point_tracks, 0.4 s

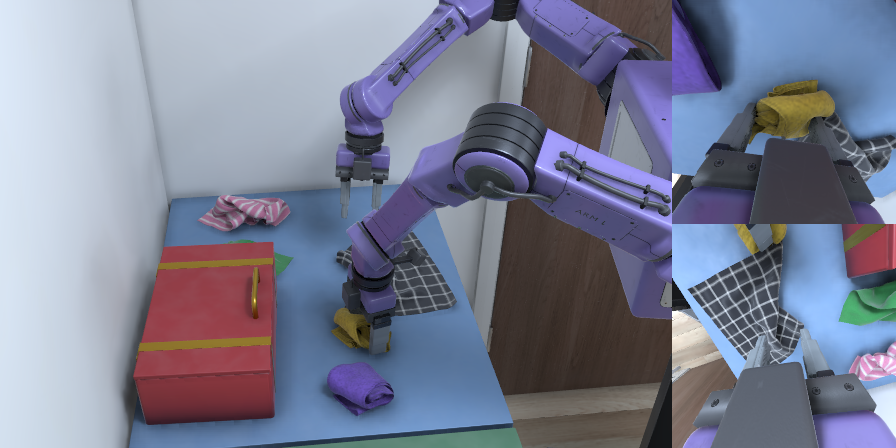R 45 -25 1356, -4 91 42, -100 -6 4, 46. L 55 181 1262, -3 75 66, -35 -63 70, 77. Base. Camera 890, -2 -82 -57
0: (362.6, 148.6, 1.305)
1: (376.6, 210.8, 1.354)
2: (341.5, 208.5, 1.357)
10: (371.0, 278.9, 1.182)
11: (356.6, 307.5, 1.295)
12: (377.7, 348.2, 1.228)
base: (0.000, 0.000, 0.000)

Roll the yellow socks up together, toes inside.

10: (371.5, 278.9, 1.183)
11: (358.0, 309.1, 1.293)
12: (377.3, 346.4, 1.231)
